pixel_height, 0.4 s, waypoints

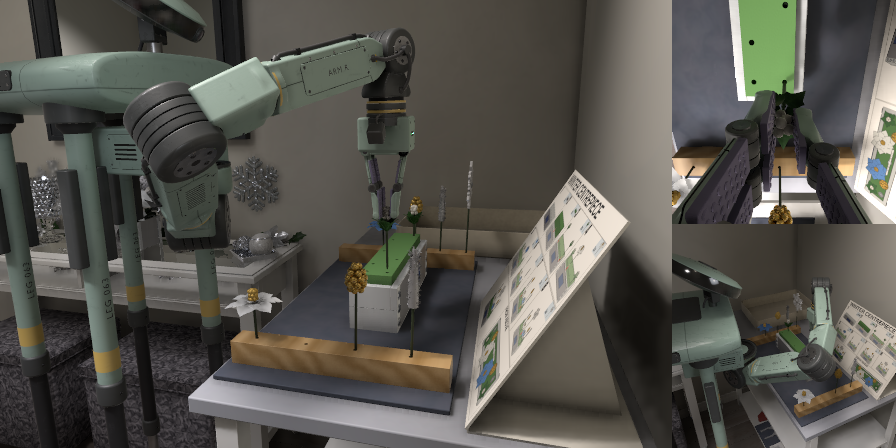R 81 164 843, 0 100 1, 95 0 -31, 12. Base. Camera 383, -1 22 98, 100 3 0

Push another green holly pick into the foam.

R386215203500500499494 B500500500
